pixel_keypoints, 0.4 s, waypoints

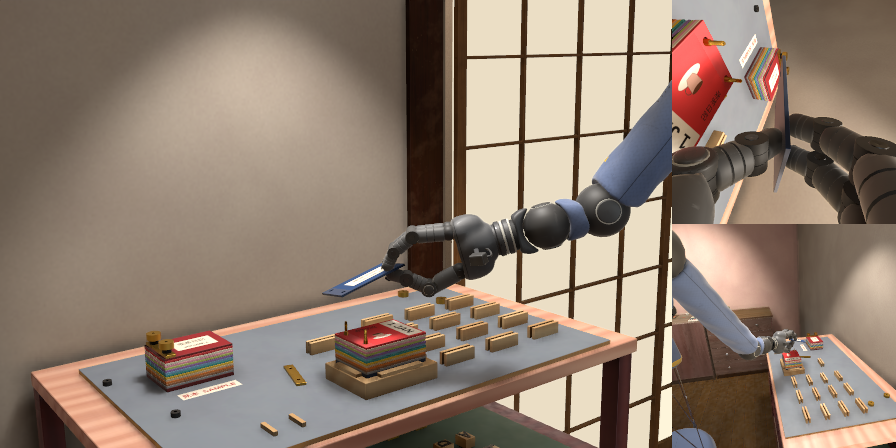R 102 75 1395, -95 27 16, -30 -94 -18, 0, tips 0 -11 176, 15 10 177, -15 9 178. Base. Camera 552, -2 -98 -20

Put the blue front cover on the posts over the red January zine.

R642596512574615497573598495t500520490i500484493m500482491 B500500500
